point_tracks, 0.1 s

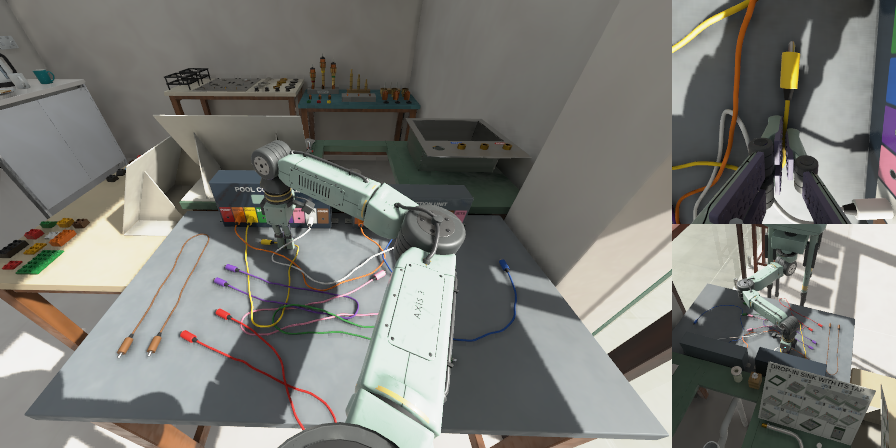R -138 50 717, 0 78 63, 14 -62 77, 2. Base. Camera 515, 0 -77 -63
0: (279.7, 205.6, 0.642)
1: (284.5, 243.5, 0.709)
2: (286.7, 238.2, 0.726)
base: (0.000, 0.000, 0.000)

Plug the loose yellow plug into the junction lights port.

0: (281.3, 205.6, 0.642)
1: (286.1, 243.2, 0.710)
2: (288.2, 238.3, 0.725)
